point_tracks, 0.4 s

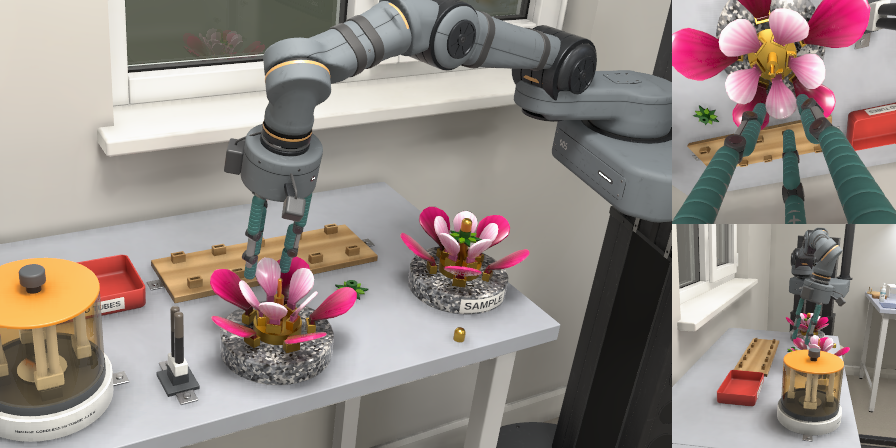R -102 49 1221, -19 78 60, -54 43 -72, 45. Base. Camera 746, 7 -88 -47
0: (275.1, 190.0, 1.149)
1: (276.5, 247.6, 1.245)
2: (248.9, 268.7, 1.198)
base: (0.000, 0.000, 0.000)

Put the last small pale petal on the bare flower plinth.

0: (275.1, 195.0, 1.153)
1: (274.1, 253.8, 1.244)
2: (251.4, 271.3, 1.206)
